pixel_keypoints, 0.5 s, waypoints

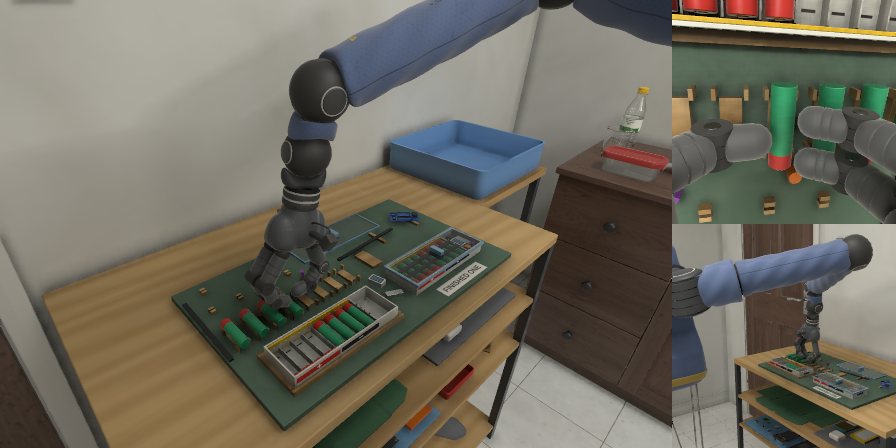R -86 132 733, -15 92 36, -72 15 -68, 15, tips 0 -20 159, 15 18 160, -15 18 160. Base. Camera 520, 1 -87 -50

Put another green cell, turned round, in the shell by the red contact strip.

R459527508458613506445620511t500500500i500500500m500500500 B500500501
